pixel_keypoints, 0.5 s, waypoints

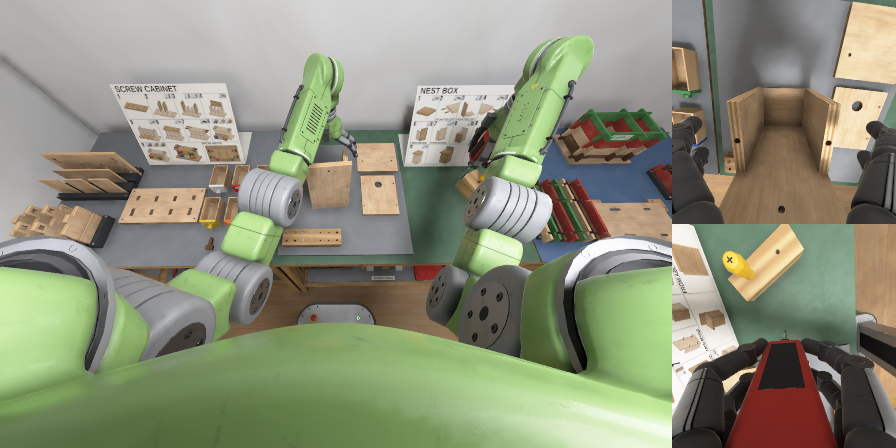R 416 -197 651, 1 41 91, -18 90 -41, 34, tips 19 -24 146, 18 26 145, -18 27 146, -18 -23 145. L -30 -230 737, 0 41 91, 100 -9 4, 126, tips 18 92 134, 18 -92 135, -18 -92 135, -18 92 135. Base. Head 0 65. Camera 788, 0 -42 -91

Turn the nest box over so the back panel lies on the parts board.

R669345498640389494642405503t499540477i500448466m500446465r500550467 L489356516512396513468400514t500496504i500504503m500504503r500496504 B500500500
